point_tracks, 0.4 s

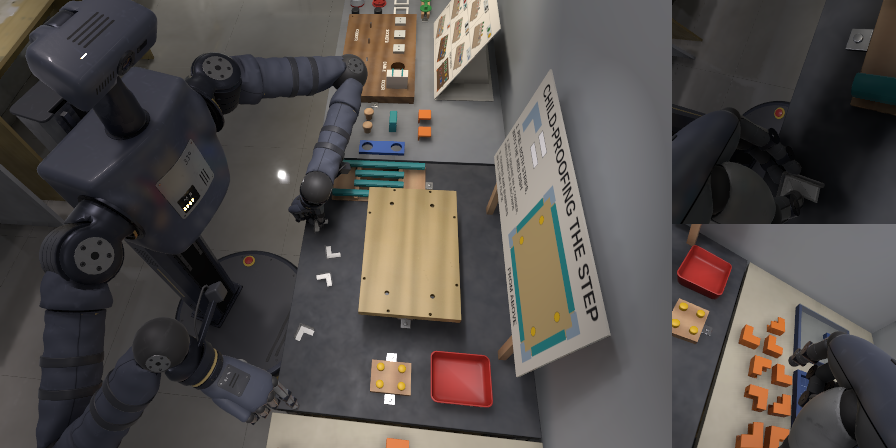R -123 286 739, 7 53 85, 92 29 -26, 72, tips 15 -12 123, 15 105 124, 7 44 74, -10 40 66, -21 39 60. L -52 -8 1210, 26 67 70, 66 41 -63, 12, tips 15 -33 124, 24 -59 125, 6 -61 125, -10 -43 56, -22 -42 51. Base. Camera 1035, -7 -53 -85
0: (245.4, 374.2, 0.637)
1: (239.4, 380.2, 0.751)
2: (286.8, 401.1, 0.727)
3: (0.015, -0.012, 0.123)
4: (0.015, 0.105, 0.124)
5: (0.007, 0.044, 0.074)
6: (-0.010, 0.040, 0.066)
7: (-0.021, 0.039, 0.060)
10: (302.9, 189.3, 1.127)
11: (319.9, 222.6, 1.200)
12: (312.7, 218.0, 1.221)
13: (0.015, -0.033, 0.124)
14: (0.024, -0.059, 0.125)
15: (0.006, -0.061, 0.125)
16: (-0.010, -0.043, 0.056)
17: (-0.022, -0.042, 0.051)
base: (0.000, 0.000, 0.000)

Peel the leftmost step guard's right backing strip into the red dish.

0: (254.1, 375.2, 0.641)
1: (253.4, 375.6, 0.758)
2: (293.7, 396.2, 0.735)
3: (0.015, -0.004, 0.125)
4: (0.015, 0.091, 0.126)
7: (-0.021, 0.039, 0.059)
10: (302.0, 186.8, 1.112)
11: (318.9, 219.2, 1.189)
12: (314.2, 216.5, 1.202)
13: (0.017, -0.051, 0.117)
14: (0.021, -0.047, 0.121)
15: (0.006, -0.052, 0.121)
17: (-0.021, -0.041, 0.051)
